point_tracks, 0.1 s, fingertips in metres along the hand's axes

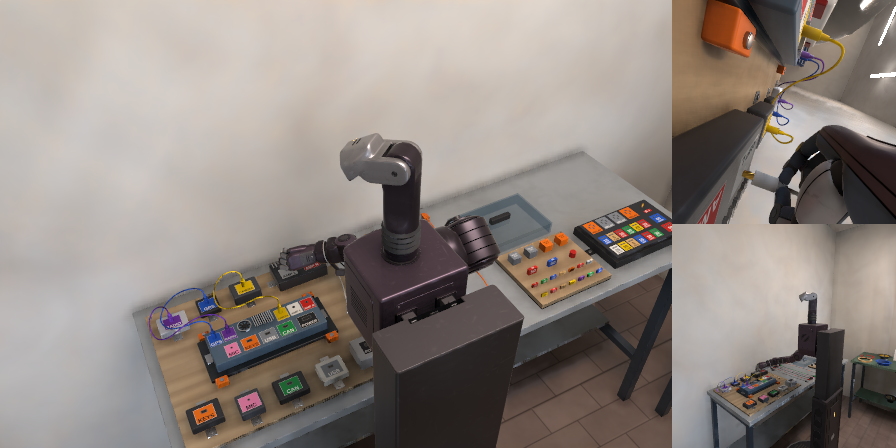R -152 101 1770, -67 -7 74, -70 37 -61, 0, tips 12 32 91, 16 45 91, 6 38 53, -9 36 47, -18 35 42. Base. Camera 1311, -6 -75 -65
0: (308.5, 263.4, 1.682)
1: (284.0, 257.0, 1.776)
2: (278.7, 259.9, 1.764)
3 thumb: (0.012, 0.032, 0.091)
4 index: (0.016, 0.045, 0.091)
5 middle: (0.006, 0.038, 0.053)
6 ring: (-0.009, 0.036, 0.047)
7 little: (-0.018, 0.035, 0.042)
base: (0.000, 0.000, 0.000)

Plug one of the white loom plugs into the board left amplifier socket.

0: (309.8, 264.5, 1.683)
1: (285.4, 258.2, 1.777)
2: (280.1, 261.1, 1.765)
3 thumb: (0.016, 0.043, 0.084)
4 index: (0.018, 0.033, 0.084)
6 ring: (-0.009, 0.036, 0.046)
